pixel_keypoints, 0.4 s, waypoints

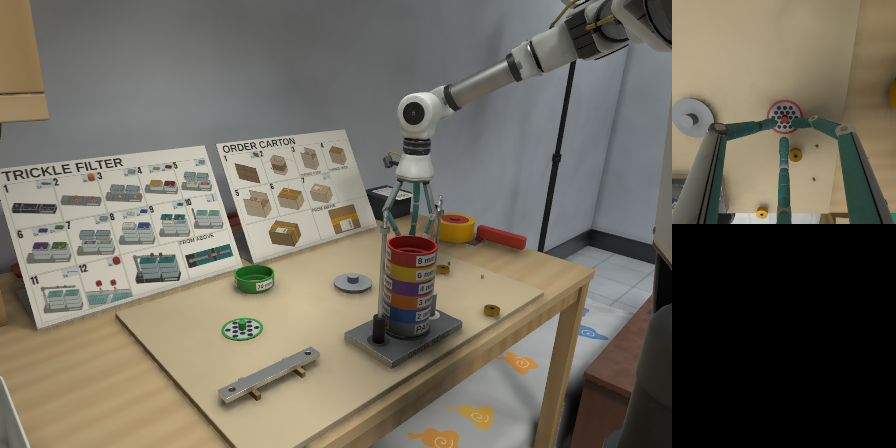R 171 37 1127, -2 94 33, 98 -5 20, 25, tips 0 -19 199, 16 10 199, -16 10 199. Base. Camera 1301, 2 -94 -33

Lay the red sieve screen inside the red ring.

R576463508561537508583536509t500500500i500500500m500500500 B500500500
